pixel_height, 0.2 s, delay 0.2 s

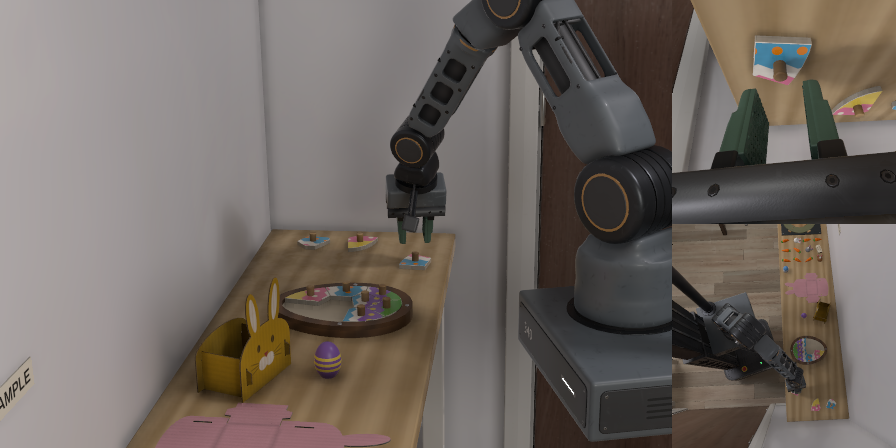R 113 625 1797, -1 94 34, -100 0 -4, 30. Base. Camera 690, -1 32 95, 100 3 0

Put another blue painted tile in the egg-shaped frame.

R415235056500500500500 B500500500
